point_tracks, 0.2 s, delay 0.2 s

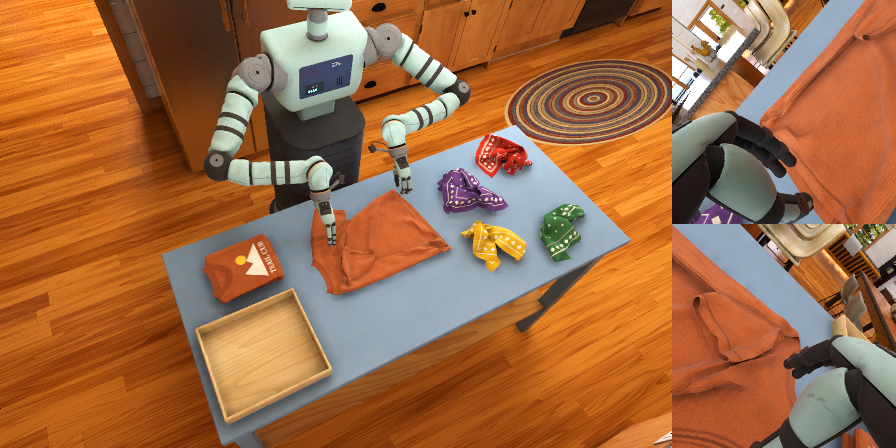R -24 20 1422, -2 58 81, 24 79 -56, 81, tips 13 -11 103, 18 89 104, 3 90 105. L 220 -124 1531, 2 65 76, -42 -68 60, 26, tips 12 -21 104, 18 -59 105, 3 -59 105. Base. Camera 2098, 3 -57 -82
0: (327.8, 206.1, 1.325)
1: (323.9, 216.9, 1.451)
2: (331.3, 242.1, 1.394)
3: (0.013, -0.011, 0.103)
4: (0.018, 0.089, 0.104)
5: (0.003, 0.090, 0.105)
10: (402.6, 160.2, 1.440)
11: (396.0, 182.5, 1.545)
12: (402.8, 191.0, 1.518)
13: (0.012, -0.021, 0.104)
14: (0.018, -0.059, 0.105)
15: (0.003, -0.059, 0.105)
base: (0.000, 0.000, 0.000)

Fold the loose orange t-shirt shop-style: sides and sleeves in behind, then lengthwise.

0: (326.7, 207.7, 1.347)
1: (323.3, 217.4, 1.473)
2: (328.8, 242.9, 1.418)
3: (0.013, -0.010, 0.104)
4: (0.018, 0.090, 0.104)
10: (395.0, 158.0, 1.472)
11: (389.3, 180.1, 1.577)
12: (395.9, 188.3, 1.549)
13: (0.012, -0.020, 0.104)
